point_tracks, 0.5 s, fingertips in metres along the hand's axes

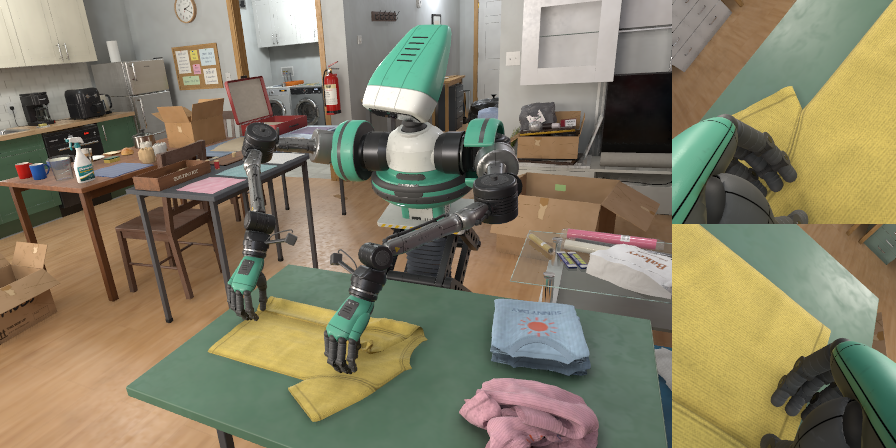R -195 217 1199, 15 88 44, -46 46 -76, 23, tips 15 28 124, 21 66 125, 4 66 125, -13 67 122, -27 69 109. L 23 277 988, 15 91 40, 71 -38 60, 24, tips 15 -27 124, 21 -66 125, 5 -66 125, -12 -66 122, -27 -68 110. Base. Camera 628, -9 -94 -34
0: (245.6, 269.6, 1.146)
1: (261.9, 304.8, 1.216)
2: (251.9, 315.2, 1.183)
3 thumb: (0.015, 0.028, 0.124)
4 index: (0.021, 0.066, 0.125)
5 middle: (0.004, 0.066, 0.125)
6 ring: (-0.013, 0.067, 0.122)
7 little: (-0.027, 0.069, 0.109)
10: (337.8, 308.9, 0.941)
11: (353.5, 351.7, 1.001)
12: (338.7, 363.3, 0.975)
13 thumb: (0.015, -0.027, 0.124)
14 index: (0.021, -0.066, 0.125)
15 middle: (0.005, -0.066, 0.125)
16 ring: (-0.012, -0.066, 0.122)
17 little: (-0.027, -0.068, 0.110)
base: (0.000, 0.000, 0.000)

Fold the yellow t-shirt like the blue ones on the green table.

0: (242.8, 261.4, 1.134)
1: (256.7, 300.8, 1.195)
2: (246.0, 309.7, 1.160)
3 thumb: (0.015, 0.027, 0.124)
4 index: (0.021, 0.067, 0.125)
5 middle: (0.004, 0.067, 0.125)
7 little: (-0.028, 0.068, 0.109)
10: (335.2, 301.8, 0.923)
11: (349.1, 348.2, 0.980)
12: (333.7, 358.9, 0.953)
13 thumb: (0.015, -0.028, 0.124)
17 little: (-0.028, -0.068, 0.110)
